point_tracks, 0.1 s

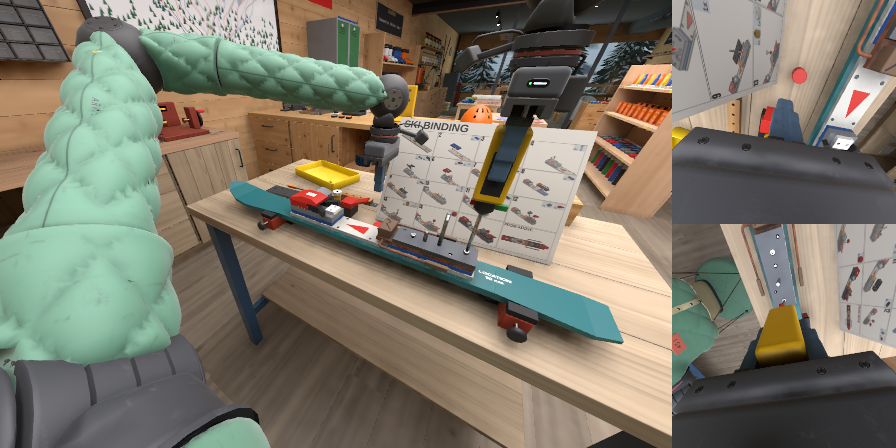R 243 -84 333, 1 84 55, 54 -46 70, 42. L 115 -100 602, 1 84 55, -54 46 -70, 0. Base. Camera 1223, 0 -84 -55
0: (538.2, 68.0, 0.267)
1: (497.8, 172.5, 0.311)
2: (499.0, 160.6, 0.354)
10: (382.8, 139.2, 0.537)
11: (376.3, 187.0, 0.595)
12: (379.3, 184.4, 0.610)
base: (0.000, 0.000, 0.000)

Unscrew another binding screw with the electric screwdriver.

0: (534.7, 77.1, 0.272)
1: (495.4, 177.6, 0.320)
2: (496.6, 167.1, 0.356)
10: (382.8, 139.2, 0.537)
11: (376.3, 187.0, 0.596)
12: (379.3, 184.4, 0.610)
